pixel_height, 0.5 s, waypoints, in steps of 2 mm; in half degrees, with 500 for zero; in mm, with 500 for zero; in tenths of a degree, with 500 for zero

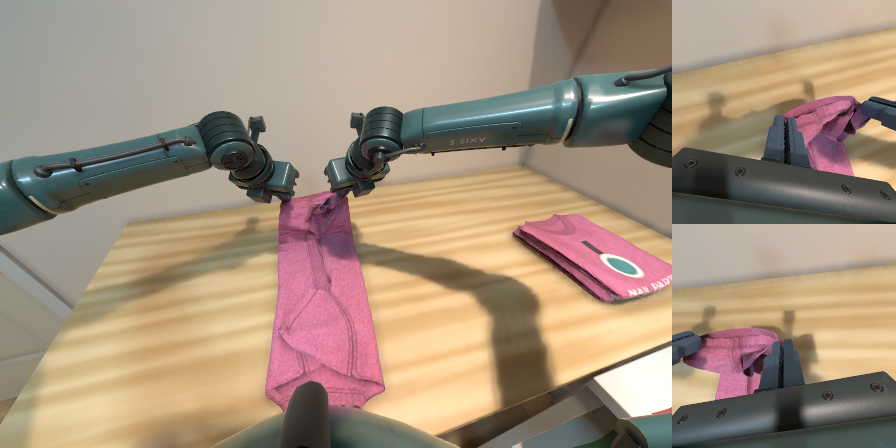R 15 284 474, -26 78 57, 91 -1 42, 3. L -113 284 455, 18 78 60, 96 -2 -27, 3. Base. Camera 1204, 0 63 78, 100 0 0

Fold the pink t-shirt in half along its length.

R343186470501500500503 L282191470501500500497
